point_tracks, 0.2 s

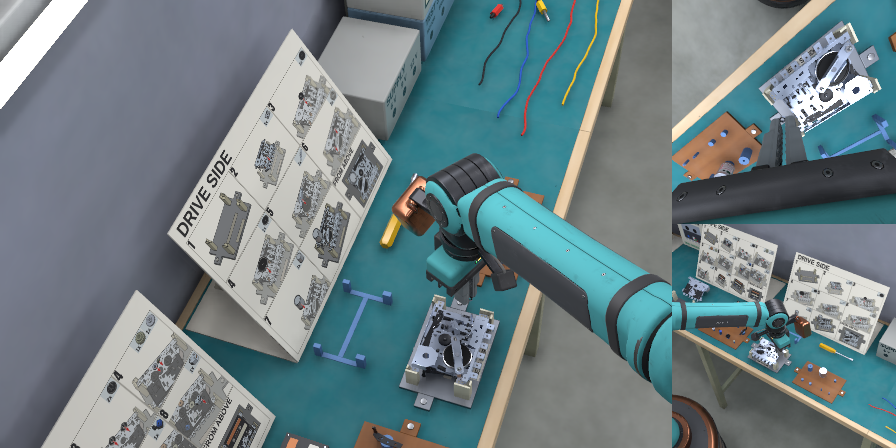R 187 98 1360, 11 60 79, -72 60 -36, 6. Camera 2014, -10 -61 -79
0: (464.9, 242.0, 1.265)
1: (470.7, 285.4, 1.365)
2: (458.7, 296.7, 1.356)

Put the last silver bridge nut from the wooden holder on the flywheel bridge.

0: (449.8, 272.1, 1.242)
1: (455.4, 314.7, 1.341)
2: (445.6, 326.2, 1.331)
